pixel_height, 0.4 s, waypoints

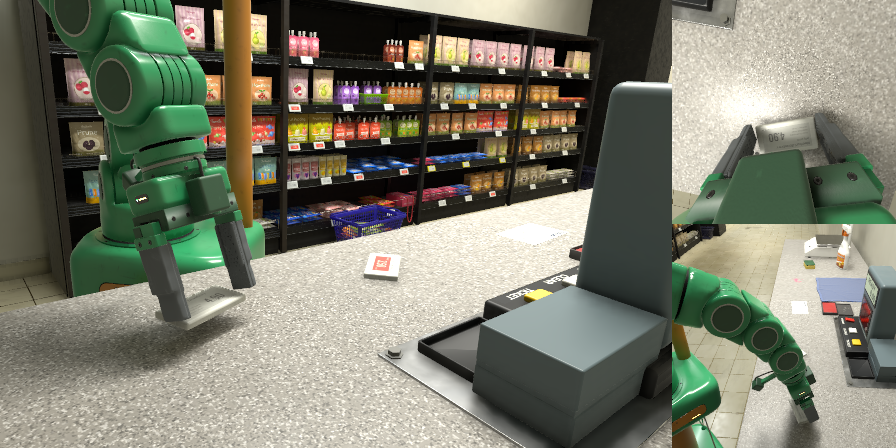R -121 220 486, 29 94 -17, -51 0 -86, 86. Camera 266, 1 28 96, 100 -4 0

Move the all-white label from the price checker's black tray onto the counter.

R203308026500500500486
